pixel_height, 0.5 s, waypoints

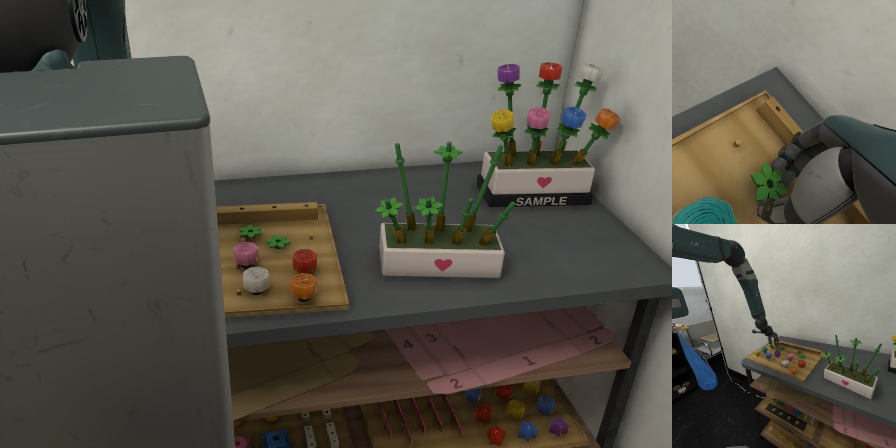R -327 636 1006, 5 100 1, -24 0 97, 27, tips 15 24 125, 24 71 126, 7 62 126. Base. Camera 669, 1 51 86, 100 -2 0

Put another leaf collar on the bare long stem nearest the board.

R179208093502511497485t500502500i500499500m500497499 B500500500
